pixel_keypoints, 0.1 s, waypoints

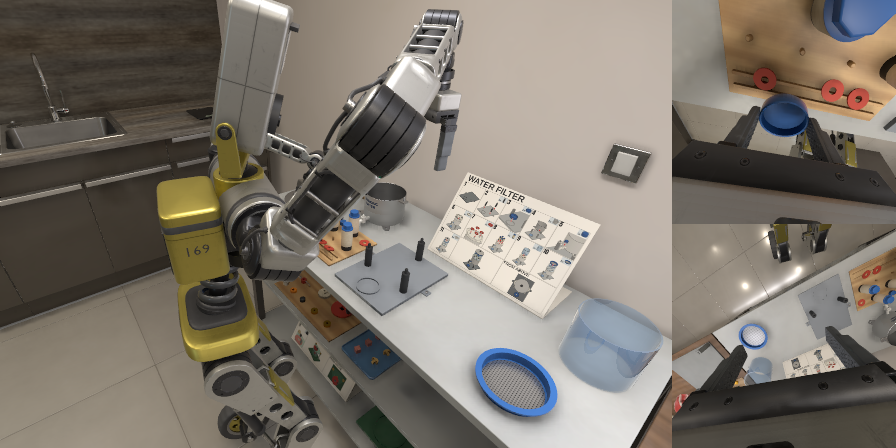R 165 -138 713, -3 85 53, -40 -49 77, 110. L -112 -28 1324, -23 90 38, 60 44 -67, 65. Base. Camera 767, 3 -85 -53

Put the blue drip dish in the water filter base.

R594297501604410501566376501 L490453451489509454476495448 B500500500
